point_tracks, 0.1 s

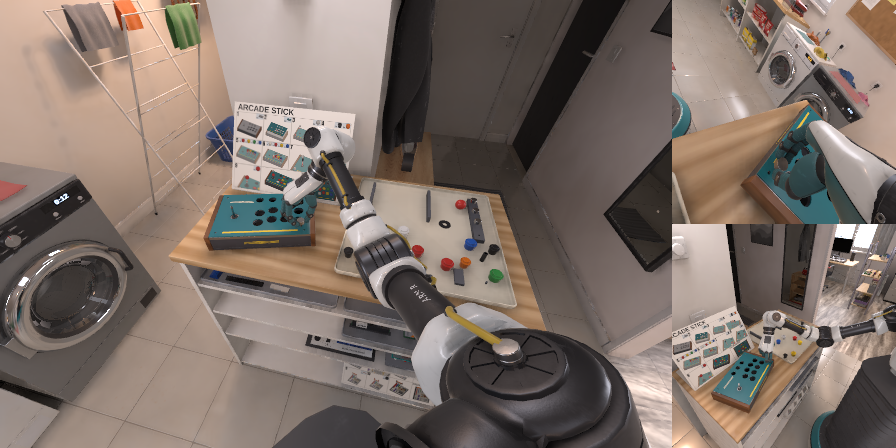R -95 -11 757, -1 73 68, -95 20 -23, 14, tips 15 33 123, 24 62 125, 6 63 124, -10 43 56, -22 42 51. Base. Head -38 42. Camera 611, 2 -73 -69
0: (296.8, 182.7, 0.675)
1: (306.5, 217.7, 0.761)
2: (294.3, 220.1, 0.753)
3: (0.015, 0.033, 0.123)
4: (0.024, 0.062, 0.125)
5: (0.006, 0.063, 0.124)
6: (-0.010, 0.043, 0.056)
7: (-0.022, 0.042, 0.051)
base: (0.000, 0.000, 0.000)
head: (-0.662, 0.733)

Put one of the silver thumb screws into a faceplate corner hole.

0: (297.7, 182.6, 0.677)
1: (304.6, 218.0, 0.761)
2: (297.5, 219.4, 0.757)
3: (0.016, 0.040, 0.121)
4: (0.023, 0.060, 0.124)
5: (0.006, 0.059, 0.123)
6: (-0.010, 0.042, 0.056)
7: (-0.021, 0.041, 0.051)
base: (0.000, 0.000, -0.001)
